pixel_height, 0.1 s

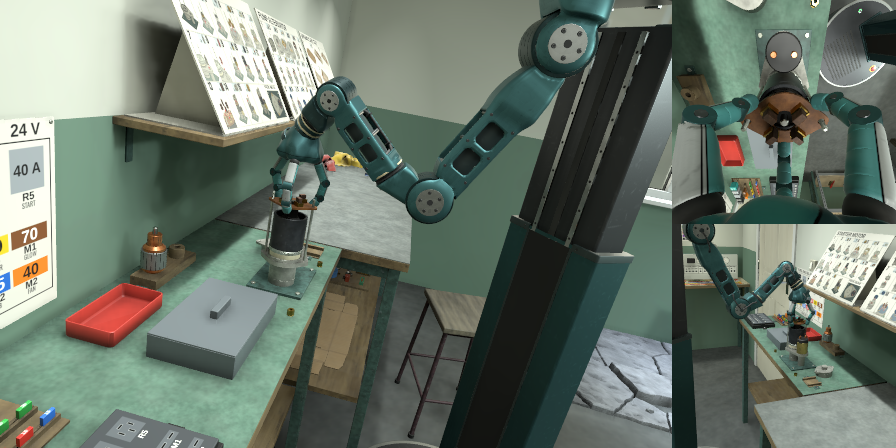R -46 264 926, 0 100 0, 76 0 -65, 71, tips 0 -42 152, 37 22 152, -39 23 152. Base. Camera 462, 6 31 95, 98 -18 0

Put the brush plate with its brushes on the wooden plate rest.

R294192216500502500485t500517495i478488493m524486493 B500500500
